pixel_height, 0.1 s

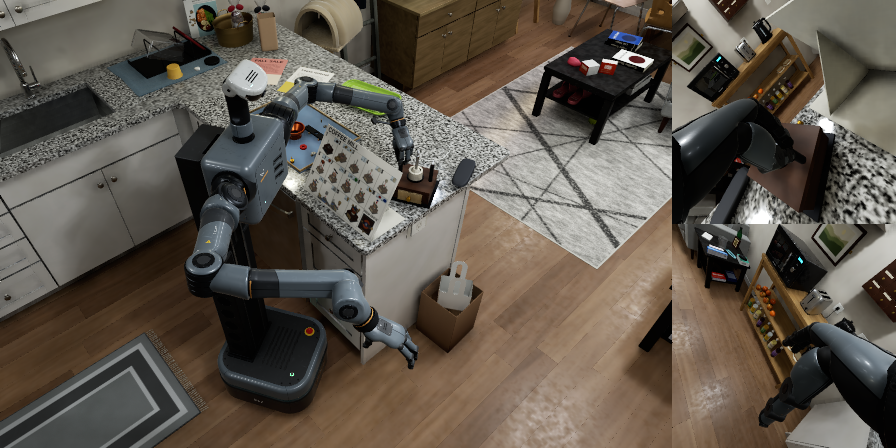R 109 1180 706, 0 100 0, 97 0 -24, 96, tips 16 -13 122, 29 106 123, 6 107 124, -18 107 121. L 231 1345 1676, 2 100 -4, -40 5 91, 5, tips 17 -35 124, 24 -55 125, 6 -59 125, -14 -43 56. Base. Camera 1494, -2 71 70, 100 2 0

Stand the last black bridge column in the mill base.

R388348314500500500500t500501500i500501500r500500500 L399160144500500500495t500495498i500502499m500504498r500500500 B500500500
